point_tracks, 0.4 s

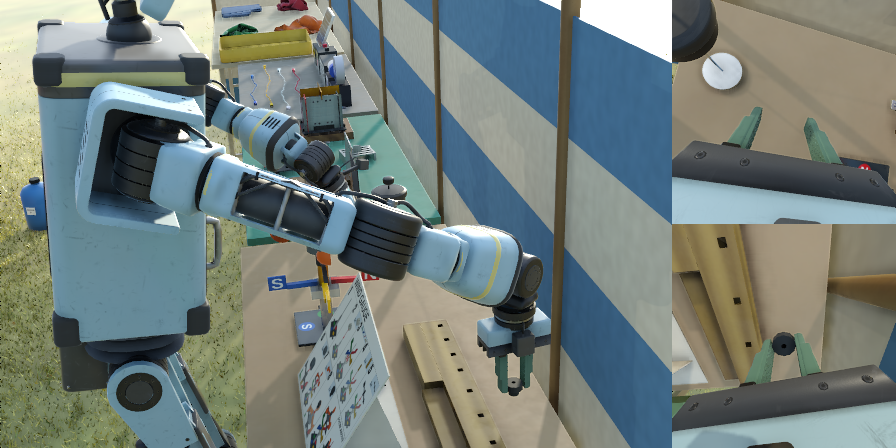R 301 267 1449, 8 91 40, 96 -18 21, 30. L 68 16 1974, 56 74 38, 11 38 -92, 60. Base. Camera 1644, -7 -91 -41
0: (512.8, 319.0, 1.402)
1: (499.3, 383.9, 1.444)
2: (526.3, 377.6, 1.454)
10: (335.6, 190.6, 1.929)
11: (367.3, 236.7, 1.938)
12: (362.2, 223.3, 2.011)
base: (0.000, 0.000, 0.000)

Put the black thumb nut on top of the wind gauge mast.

0: (470.7, 273.7, 1.440)
1: (461.9, 339.2, 1.478)
2: (481.1, 331.6, 1.496)
10: (335.5, 190.7, 1.929)
11: (367.2, 236.8, 1.938)
12: (362.1, 223.4, 2.011)
